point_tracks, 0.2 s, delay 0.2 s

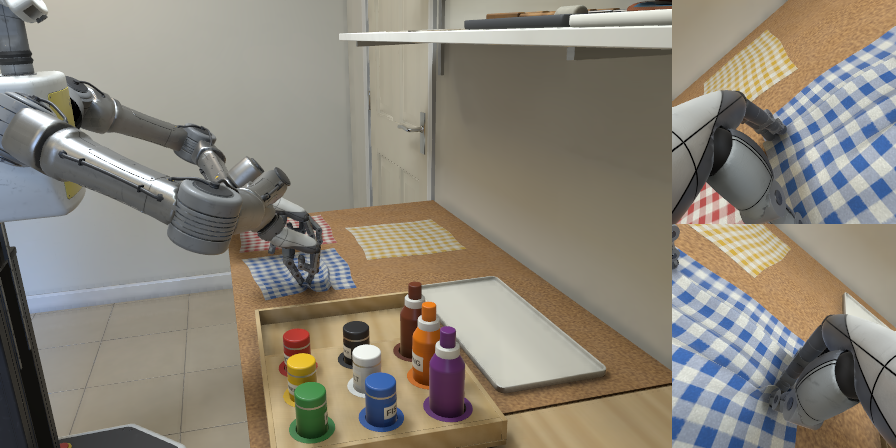R -75 133 1358, 7 94 32, 98 -13 17, 0, tips 18 44 133, 18 59 135, 7 49 68, -11 47 60. L -109 64 1535, 3 95 31, -98 9 -18, 104, tips 9 10 133, 26 -110 136, 6 -113 135, -11 -44 71. Base. Camera 568, -4 -95 -32
0: (298.6, 231.7, 1.320)
1: (299.1, 280.3, 1.357)
2: (307.5, 279.1, 1.360)
3: (0.018, 0.044, 0.133)
4: (0.018, 0.059, 0.135)
5: (0.007, 0.049, 0.068)
6: (-0.011, 0.047, 0.060)
10: (291.4, 203.7, 1.498)
11: (270.6, 249.4, 1.524)
12: (316.8, 244.8, 1.546)
13: (0.009, 0.010, 0.133)
14: (0.026, -0.110, 0.136)
15: (0.006, -0.113, 0.135)
16: (-0.011, -0.044, 0.071)
base: (0.000, 0.000, 0.000)

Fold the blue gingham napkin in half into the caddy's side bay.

0: (298.7, 231.7, 1.321)
1: (299.1, 280.4, 1.357)
2: (307.5, 279.1, 1.360)
3: (0.021, 0.071, 0.120)
4: (0.024, 0.029, 0.119)
10: (291.4, 203.8, 1.498)
11: (272.3, 249.3, 1.525)
12: (315.2, 245.0, 1.546)
13: (0.009, 0.010, 0.134)
14: (0.021, -0.112, 0.135)
15: (0.005, -0.084, 0.129)
